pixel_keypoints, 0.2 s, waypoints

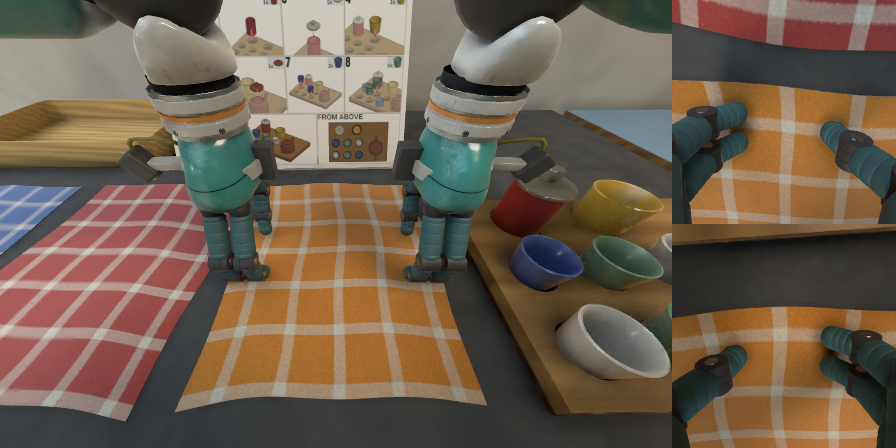R 97 27 278, -1 70 71, 0 71 -70, 50, tips 0 -34 145, 12 33 146, -12 33 146. L -96 27 278, 0 70 71, -1 -71 70, 50, tips 0 34 145, 12 -33 146, -12 -33 146. Base. Head 0 46. Camera 1035, 0 -70 -72

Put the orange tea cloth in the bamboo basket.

R611405513569502513584572503t500500500i500501500m500501500 L389404513429502509416568512t500500500i500500500m500500500
